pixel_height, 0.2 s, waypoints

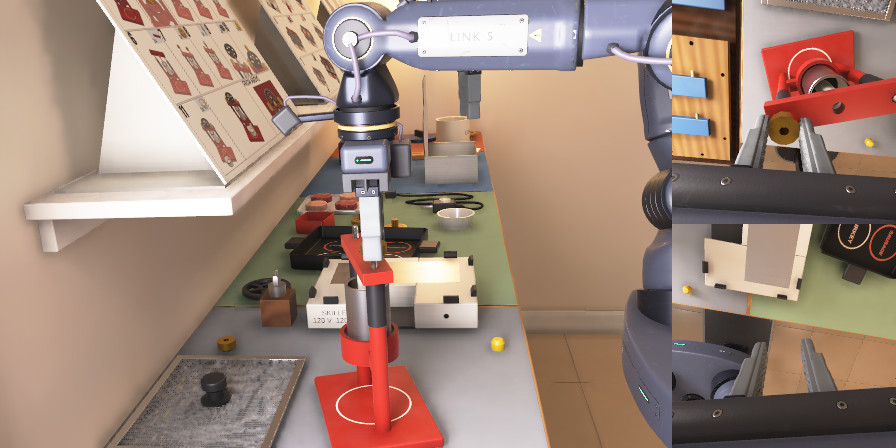R 214 180 1242, 0 100 0, -11 0 99, 32. L 25 253 774, 0 100 0, 13 0 99, 28. Base. Camera 500, -2 28 96, 100 7 0

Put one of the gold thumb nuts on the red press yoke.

R469109319 L373247241500500500494 B500500500
